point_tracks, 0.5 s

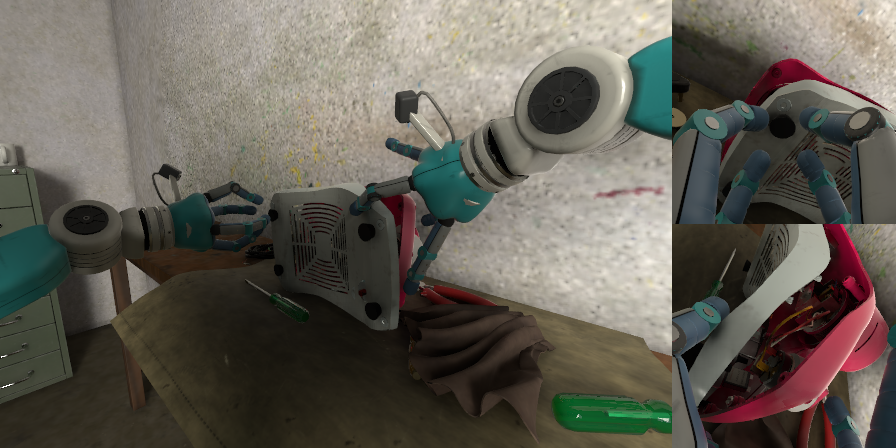R 74 -12 406, -47 33 82, 88 11 46, 94, tips 0 -54 123, 95 0 110, 0 54 123, -92 0 112. L -128 -14 523, 78 -14 61, 9 -94 -33, 33, tips 0 23 123, 23 0 123, 0 -23 123, -23 0 123. Head 44 12. Camera 234, 0 -98 -21
0: (474.5, 167.2, 0.308)
1: (355.2, 206.8, 0.379)
2: (429.4, 218.6, 0.432)
3: (0.000, -0.054, 0.123)
4: (0.095, 0.000, 0.110)
5: (0.000, 0.054, 0.123)
6: (-0.092, 0.000, 0.112)
10: (172.9, 225.2, 0.450)
11: (254.7, 198.1, 0.514)
12: (254.4, 229.8, 0.532)
13: (0.000, 0.023, 0.123)
14: (0.023, 0.000, 0.123)
15: (0.000, -0.023, 0.123)
16: (-0.023, 0.000, 0.123)
head: (0.768, 0.211)

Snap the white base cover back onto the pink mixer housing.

0: (474.5, 167.2, 0.308)
1: (355.4, 206.8, 0.379)
2: (429.2, 218.6, 0.432)
3: (0.000, -0.053, 0.123)
4: (0.096, 0.000, 0.108)
6: (-0.095, 0.000, 0.109)
10: (185.6, 224.0, 0.460)
11: (264.3, 198.1, 0.524)
12: (263.8, 228.2, 0.541)
14: (0.022, 0.000, 0.123)
head: (0.767, 0.212)
